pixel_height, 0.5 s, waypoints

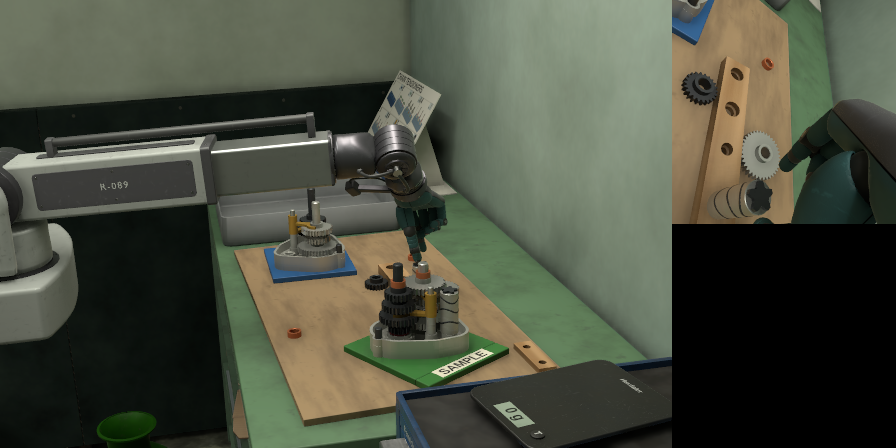R 125 566 1572, 16 98 -8, 26 4 97, 24, tips 15 18 122, 15 77 123, 7 36 87, -9 31 78, -18 32 70. Base. Camera 695, -1 31 95, 100 4 0

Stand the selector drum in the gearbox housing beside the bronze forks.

R420265098500500500501t500500500i500500500m500499499r500500499l500500500 B500500500
